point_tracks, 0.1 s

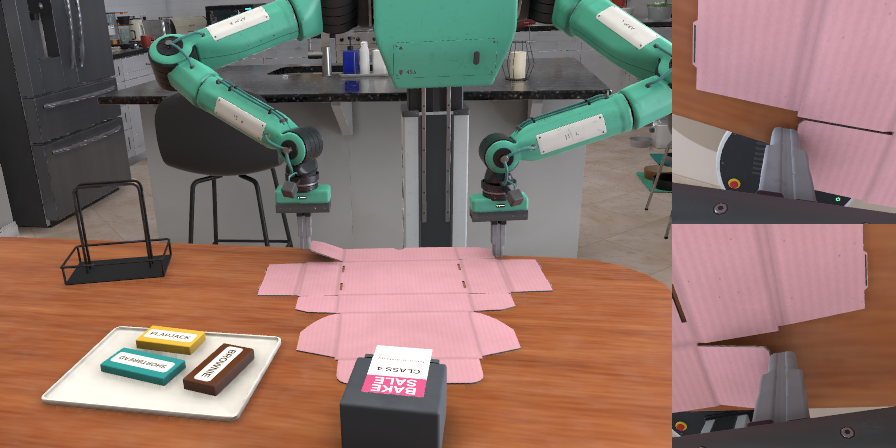R -64 39 1400, 3 94 33, -100 1 6, 0. L 338 55 1384, 7 94 33, -100 4 8, 0. Base. Camera 542, -5 -94 -33
0: (301.8, 186.8, 1.360)
1: (309.3, 241.3, 1.399)
2: (299.9, 241.4, 1.400)
10: (497.5, 194.6, 1.344)
11: (491.9, 249.7, 1.384)
12: (501.7, 249.3, 1.383)
base: (0.000, 0.000, 0.000)

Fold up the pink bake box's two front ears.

0: (307.9, 177.4, 1.352)
1: (315.8, 232.4, 1.391)
2: (306.3, 232.6, 1.393)
10: (495.9, 196.3, 1.345)
11: (489.5, 251.3, 1.386)
12: (499.3, 251.0, 1.384)
